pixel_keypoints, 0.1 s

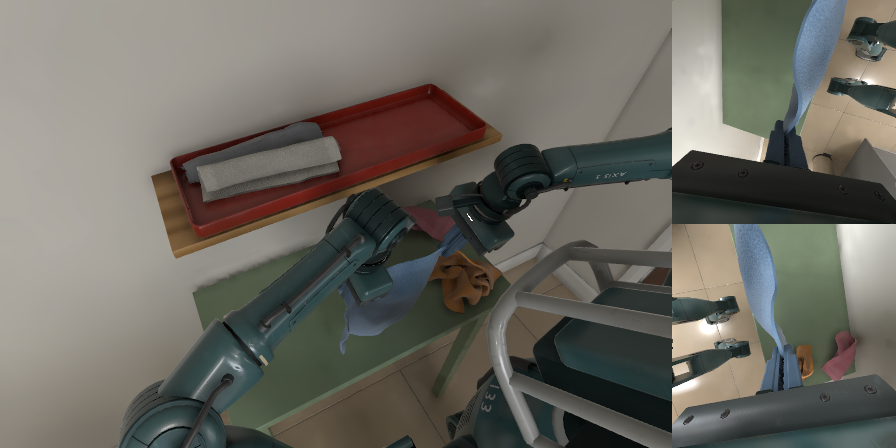R 201 43 709, -28 56 78, -44 -80 41, 3. L 18 106 643, -15 53 84, 43 80 -42, 3. Base. Camera 836, -1 -67 -75

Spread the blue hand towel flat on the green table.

R647476500614544498605525501 L524544500514606498506584501
